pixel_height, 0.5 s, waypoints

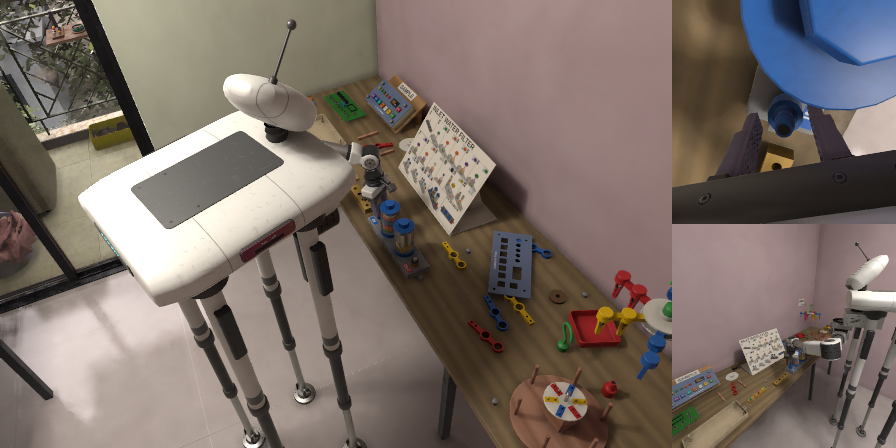R 38 1265 1342, 12 99 -6, -59 2 -81, 45. Base. Camera 1334, -7 70 71, 100 10 0

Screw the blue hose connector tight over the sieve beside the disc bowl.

R380210060499499500478 B500500500
